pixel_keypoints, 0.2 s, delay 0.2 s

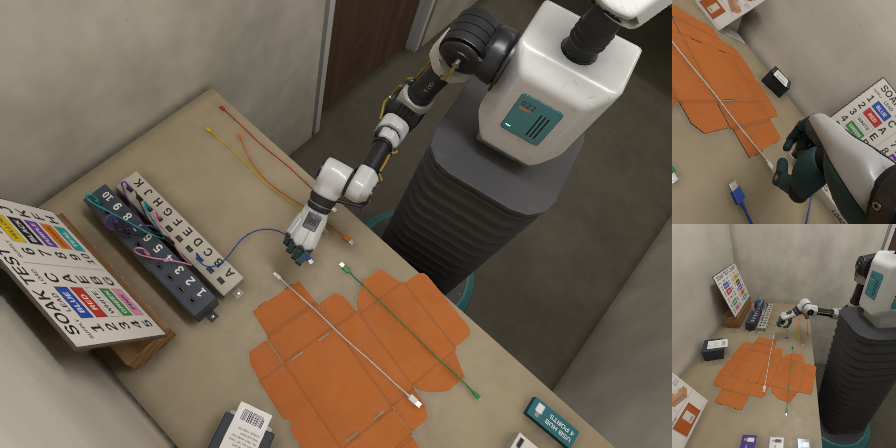R -86 79 1190, -32 57 76, -32 69 -65, 4, tips 18 33 106, 18 61 108, 6 43 74, -10 40 66, -22 39 60. Base. Camera 2041, 11 -40 -91

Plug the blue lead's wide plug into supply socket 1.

R470497515468533517465540523t500500500i500500500m500500500r500500500l500500500 B500500500
